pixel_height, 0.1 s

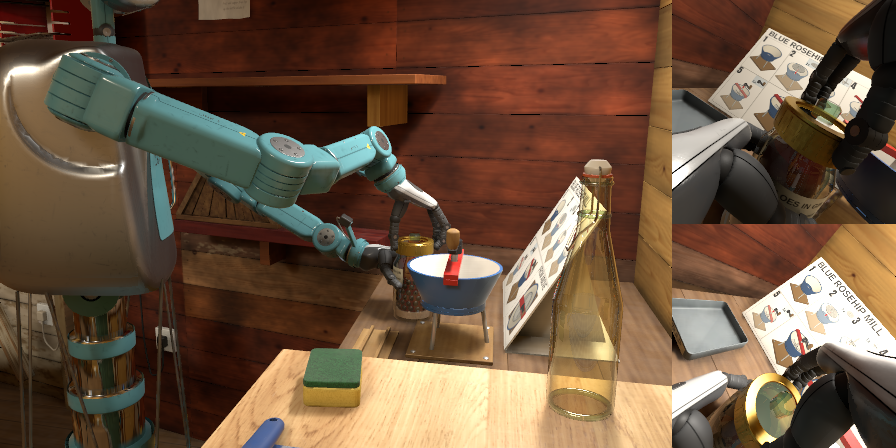R 161 305 1245, 0 100 0, 98 0 17, 71, tips 12 0 124, 21 88 126, 3 86 125. L 159 384 1239, 40 35 -85, -90 -2 -43, 74, tips 15 -4 125, 20 -93 126, 4 -94 127. Base. Camera 462, 0 21 98, 100 1 0

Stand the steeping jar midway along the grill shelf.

R416241159500501500502t502500500i500503500m500503500 L415281077500497499485t504471498i499524500m500513500 B500500500
